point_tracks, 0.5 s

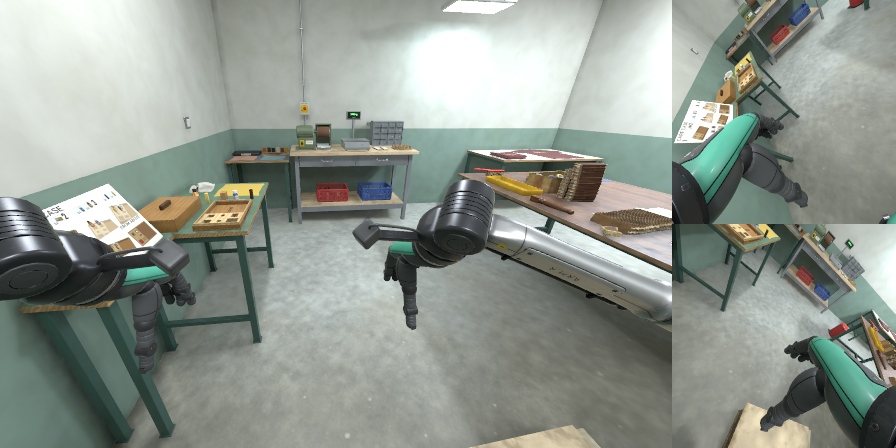R 112 126 447, -1 91 42, -9 -42 90, 96, tips 15 -12 123, 21 106 124, 4 106 125, -13 107 122, -28 104 102. L -245 150 374, -1 91 42, 9 42 -90, 96, tips 15 12 123, 21 -106 124, 4 -106 125, -13 -107 122, -28 -104 102. Base. Head -5 20. Camera 572, 1 -91 -42
0: (407.2, 233.8, 0.396)
1: (410.2, 319.6, 0.394)
2: (389.3, 274.5, 0.499)
3: (0.015, -0.012, 0.123)
4: (0.021, 0.106, 0.124)
5: (0.004, 0.106, 0.125)
6: (-0.013, 0.107, 0.122)
7: (-0.028, 0.104, 0.102)
10: (143.1, 255.4, 0.323)
11: (145.2, 360.9, 0.321)
12: (185.9, 298.0, 0.426)
13: (0.015, 0.012, 0.123)
14: (0.021, -0.106, 0.124)
15: (0.004, -0.106, 0.125)
16: (-0.013, -0.107, 0.122)
17: (-0.028, -0.104, 0.102)
base: (0.000, 0.000, 0.000)
head: (-0.087, 0.350)

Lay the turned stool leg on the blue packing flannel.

0: (407.3, 233.8, 0.395)
1: (410.4, 319.9, 0.393)
2: (389.4, 274.6, 0.498)
10: (142.4, 255.6, 0.322)
11: (144.7, 361.4, 0.320)
12: (185.6, 298.1, 0.425)
base: (0.050, 0.002, -0.107)
